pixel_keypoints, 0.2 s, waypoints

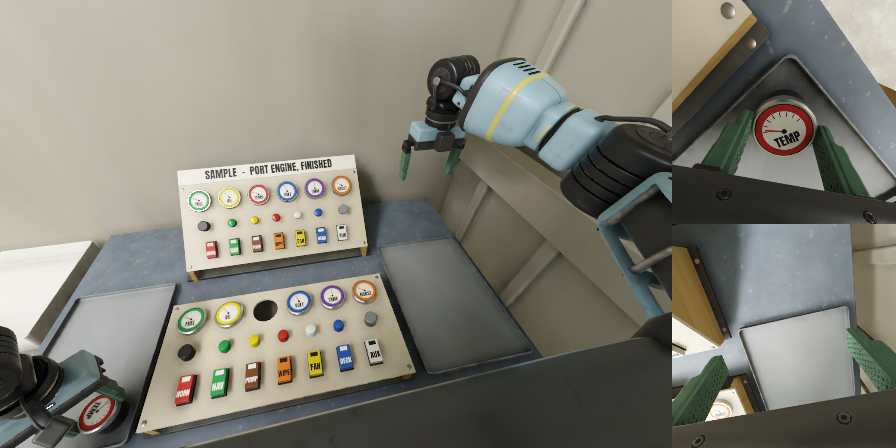R 223 -130 625, 0 72 69, 98 -13 13, 110. L -403 312 421, 1 73 69, -70 49 -51, 57. Base. Head -11 44. Camera 1429, 0 -72 -69

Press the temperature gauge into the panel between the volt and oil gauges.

R602349500564425500612417501 L200746496237801506281753489 B500500500 E500500
